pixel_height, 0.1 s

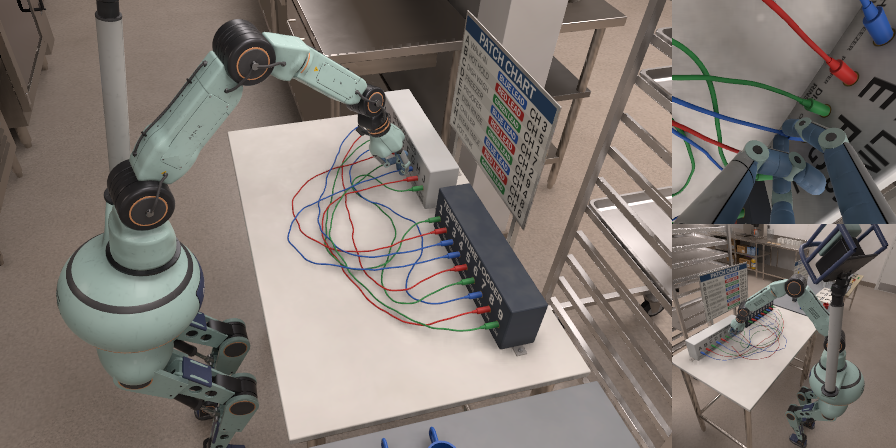R 174 981 1262, 41 91 10, 88 -42 22, 15, tips 0 28 101, 9 1 146, -9 1 146. Base. Camera 1037, 0 68 73, 100 0 0

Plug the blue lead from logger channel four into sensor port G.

R401167057501500499511t500500502i508504500m492504500 B500500500
